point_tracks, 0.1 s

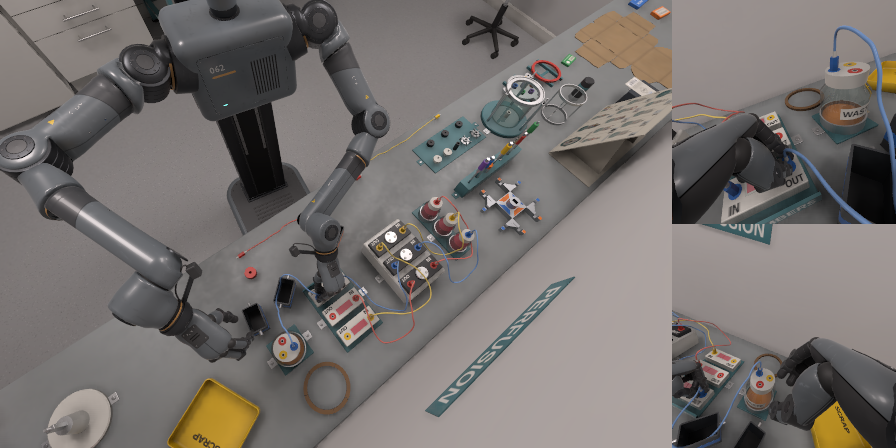R -212 230 696, 24 17 96, 61 74 -29, 33, tips 17 22 123, 26 72 124, 6 71 124, -13 40 66. L -50 207 946, -35 57 74, -60 -75 29, 0, tips 16 -42 122, 25 -61 128, 6 -32 113, -14 -43 56. Base. Camera 1780, 6 -40 -92
0: (203.3, 337.6, 0.582)
1: (231.9, 318.2, 0.704)
2: (244.6, 338.5, 0.689)
3: (0.017, 0.022, 0.123)
4: (0.026, 0.072, 0.124)
5: (0.006, 0.071, 0.124)
6: (-0.013, 0.040, 0.066)
10: (332.2, 274.5, 0.857)
11: (316.3, 290.0, 0.949)
12: (320.2, 295.4, 0.943)
13: (0.016, -0.042, 0.122)
14: (0.025, -0.061, 0.128)
15: (0.006, -0.032, 0.113)
16: (-0.014, -0.043, 0.056)
base: (0.000, 0.000, 0.000)

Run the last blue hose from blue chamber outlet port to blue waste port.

0: (204.4, 339.6, 0.583)
1: (232.7, 319.8, 0.705)
2: (245.4, 340.0, 0.690)
3: (0.016, 0.021, 0.123)
4: (0.026, 0.072, 0.125)
5: (0.006, 0.070, 0.124)
10: (332.7, 275.4, 0.861)
11: (316.9, 290.0, 0.955)
12: (320.9, 295.4, 0.950)
13: (0.026, -0.085, 0.091)
14: (0.022, -0.020, 0.108)
15: (0.006, -0.028, 0.110)
16: (-0.013, -0.043, 0.056)
base: (0.000, 0.000, -0.001)
